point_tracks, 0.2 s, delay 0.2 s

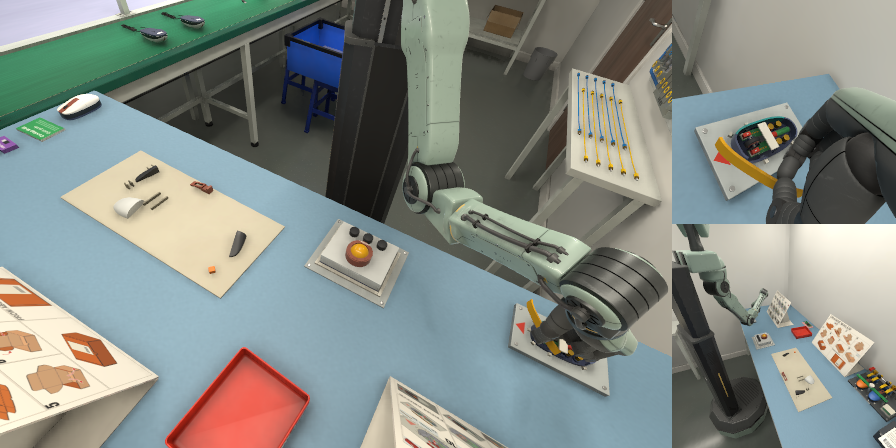R 377 203 553, -18 62 76, 98 5 19, 0, tips 22 46 129, 25 63 131, 8 54 78, -14 51 69. Base. Camera 621, 11 -64 -76
0: (605.7, 310.4, 0.461)
1: (543.7, 338.1, 0.551)
2: (553.4, 337.9, 0.555)
3: (0.022, 0.046, 0.129)
4: (0.025, 0.063, 0.131)
5: (0.008, 0.054, 0.078)
6: (-0.014, 0.051, 0.069)
base: (0.000, 0.000, 0.000)

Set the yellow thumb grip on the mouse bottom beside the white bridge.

0: (638.4, 319.9, 0.474)
1: (576.7, 348.6, 0.562)
2: (582.4, 342.9, 0.571)
3: (0.023, 0.050, 0.126)
4: (0.026, 0.059, 0.129)
5: (0.008, 0.053, 0.078)
6: (-0.014, 0.050, 0.070)
